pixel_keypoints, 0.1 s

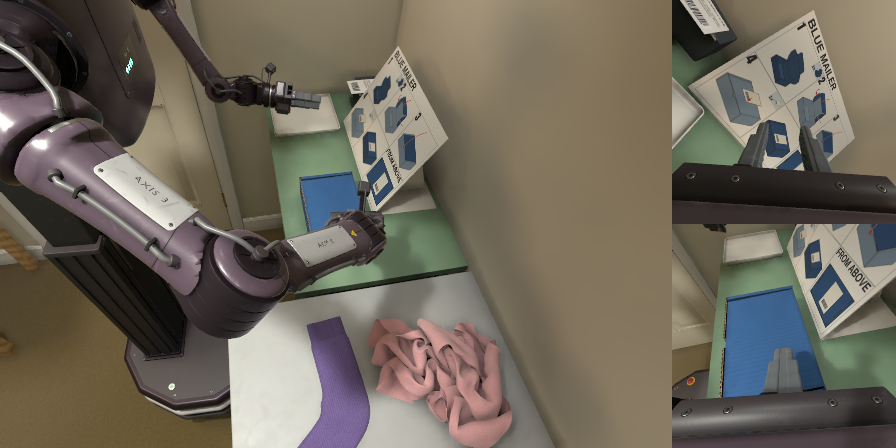R 37 -24 931, -8 -25 96, 100 -2 8, 0. L -59 -361 1152, 99 10 14, 15 -9 -98, 36. Base. Camera 855, 5 -60 -80

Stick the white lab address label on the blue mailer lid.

R526501493 L444299521484300529481314526 B500500500
